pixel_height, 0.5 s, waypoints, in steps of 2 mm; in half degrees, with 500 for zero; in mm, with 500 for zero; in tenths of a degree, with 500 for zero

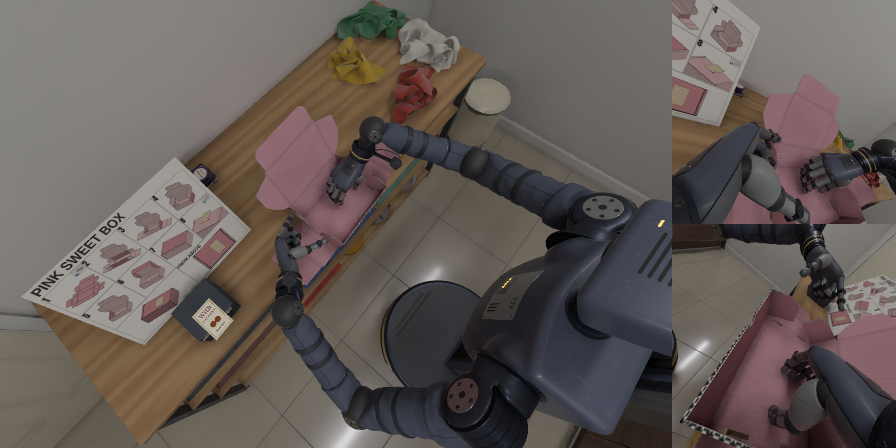R 4 872 437, -2 100 0, -70 -1 -71, 50, tips 16 18 123, 21 85 125, 4 83 125, -12 85 122, -27 87 109. L -109 770 283, 57 30 76, 80 0 -60, 71, tips 15 12 123, 15 -104 124, 6 -43 74, -10 -40 66, -21 -39 60. Base. Camera 1749, -4 93 36, 100 4 0

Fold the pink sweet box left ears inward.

R349194430501500497508t500492501i500499500m500501500r500500500l500500500 L308220475508499479501t500500500i500498500m500500500r500500500l500500500 B500500500
